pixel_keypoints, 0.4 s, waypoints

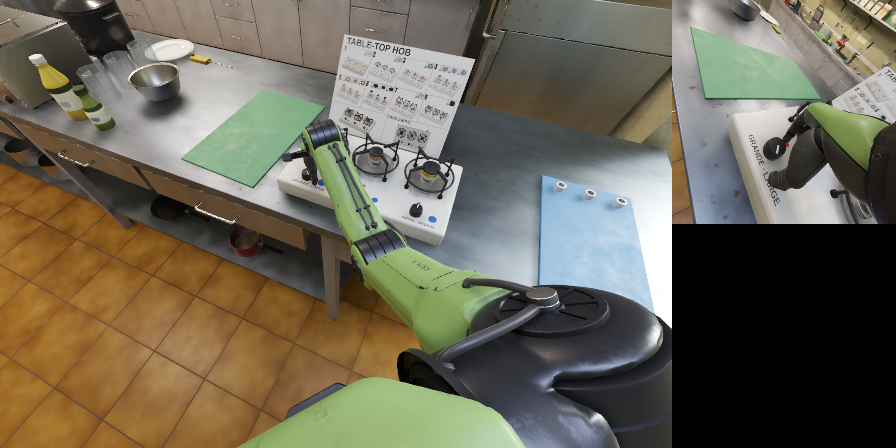R -69 -147 824, 0 58 81, -25 -79 56, 34, tips 15 13 124, 15 81 126, 6 43 74, -10 40 66. Base. Head -26 54. Camera 672, 0 -58 -81

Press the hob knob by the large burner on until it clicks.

R474376492479435496475419490t500500500i500500500m500500500r500500500 B500500500 E500500
